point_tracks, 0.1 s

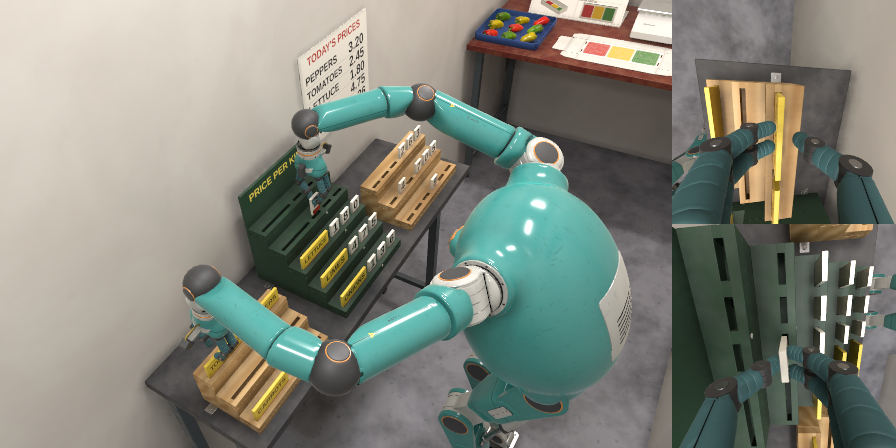R -60 -73 1504, 5 70 71, 84 35 -41, 3, tips 0 -10 145, 12 10 147, -12 10 146. L -265 268 1226, -6 67 74, -84 -43 32, 18, tips 0 18 145, 12 -17 147, -12 -17 146. Base. Camera 1191, -7 -73 -68
0: (309.2, 160.8, 1.419)
1: (309.3, 194.3, 1.509)
2: (316.4, 197.1, 1.500)
3: (0.000, -0.010, 0.145)
4: (0.012, 0.010, 0.147)
5: (-0.012, 0.010, 0.146)
10: (207.9, 315.7, 1.137)
11: (207.2, 341.1, 1.232)
12: (220.6, 349.8, 1.220)
13: (0.000, 0.018, 0.145)
14: (0.012, -0.017, 0.147)
15: (-0.012, -0.017, 0.146)
base: (0.000, 0.000, 0.000)

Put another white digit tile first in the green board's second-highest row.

0: (309.1, 161.9, 1.422)
1: (309.9, 195.6, 1.511)
2: (316.1, 198.1, 1.503)
3: (0.000, 0.001, 0.140)
4: (0.012, -0.001, 0.143)
5: (-0.012, 0.001, 0.142)
10: (207.9, 315.7, 1.137)
11: (207.3, 341.2, 1.232)
12: (220.6, 349.8, 1.220)
13: (0.000, 0.017, 0.146)
14: (0.012, -0.016, 0.147)
